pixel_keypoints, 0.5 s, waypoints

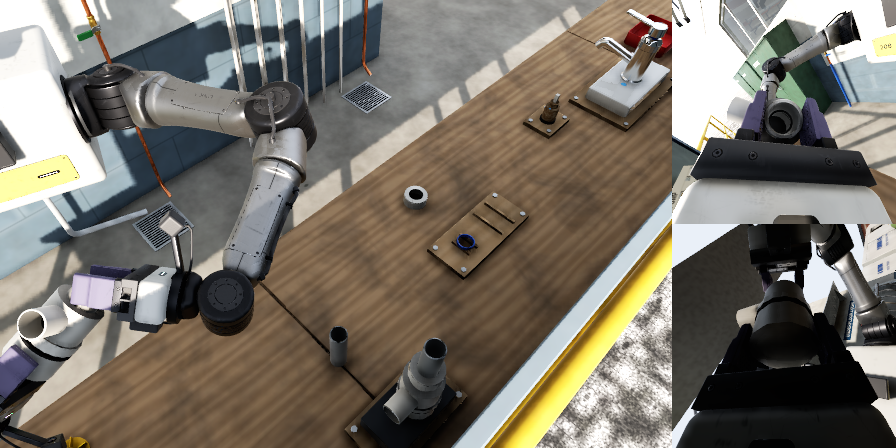R -387 166 642, 68 -74 -2, -3 -5 100, 67. L -315 78 640, -98 -16 -10, -8 -11 99, 42. Base. Camera 901, 0 -60 -80

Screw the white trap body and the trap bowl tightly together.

R145792501177711488223674511 L351607501265581492250594508 B500500500
